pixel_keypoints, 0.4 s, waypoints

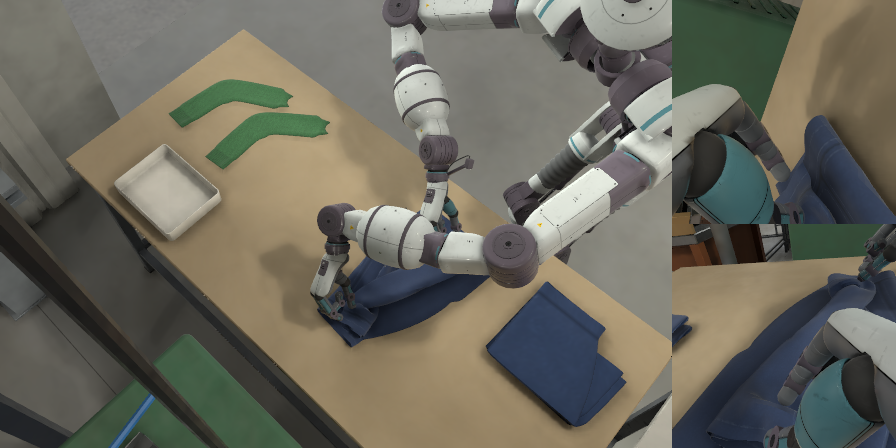R 323 41 1835, 49 74 45, -67 65 -34, 13, tips 21 35 154, 23 81 155, 8 54 93. L 22 227 1738, 49 75 45, 68 -65 34, 12, tips 22 -35 153, 23 -81 155, 9 -54 93. Base. Camera 1677, -2 -48 -88

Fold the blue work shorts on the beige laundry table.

R594477509617518509608532508t500500500i499500500m500500500 L485582509510625508504635509t500500500i500500500m501500500 B500500500
